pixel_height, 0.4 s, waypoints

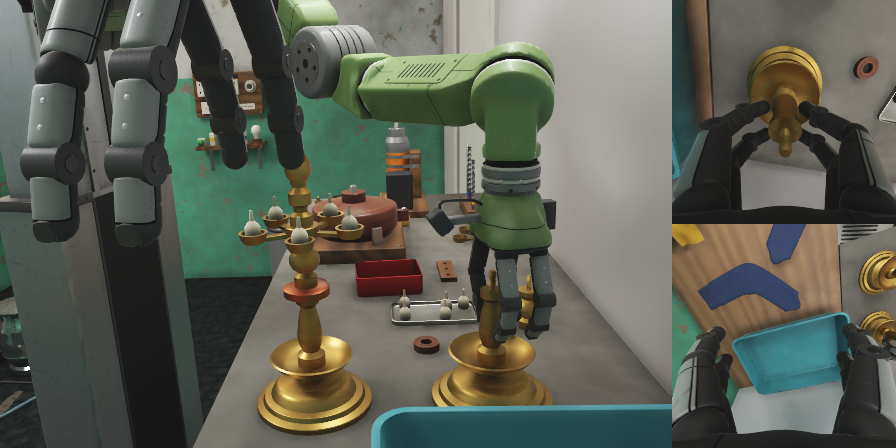R -70 50 288, 0 100 0, 31 0 95, 126, tips 18 -74 147, 18 74 147, -18 74 147, -18 -74 147. L 176 296 623, 0 100 0, -13 0 99, 31, tips 19 23 147, 18 -23 147, -18 -22 147, -18 22 147. Base. Camera 391, -2 27 96, 100 6 0

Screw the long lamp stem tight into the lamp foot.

R197169342 L506319096500500500493t500499500i500501500m500508500r500492500 B500500500
